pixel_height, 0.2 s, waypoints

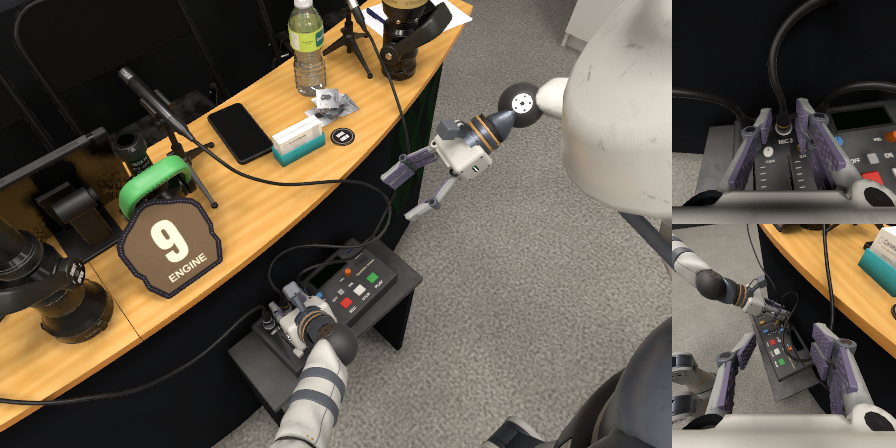R 95 632 498, -76 59 -28, -35 0 94, 71. L -131 845 402, -46 63 62, 80 -1 60, 31. Camera 925, -3 82 57, 100 3 0

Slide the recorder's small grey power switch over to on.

R403194293 L287302100499501500497
